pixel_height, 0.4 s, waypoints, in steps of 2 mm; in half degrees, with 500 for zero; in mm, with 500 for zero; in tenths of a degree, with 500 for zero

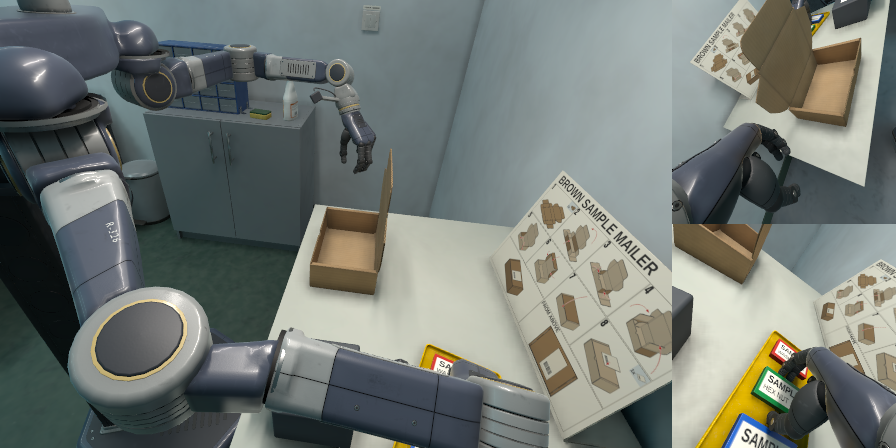R 201 500 245, 0 100 0, 45 -1 89, 51, tips 15 14 124, 24 80 126, 7 80 125, -10 40 66, -21 39 59. L 66 381 869, -9 99 10, -67 -13 73, 42, tips 15 -18 124, 24 -75 125, 6 -75 125, -10 -40 67, -22 -39 59. Base. Camera 1319, 3 56 83, 100 -6 0

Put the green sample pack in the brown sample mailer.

R449413409500500500477t500507500i500493500m500494500r500500500l499500500 L350163469t500500500m500500500r500500500l500500500 B500500500
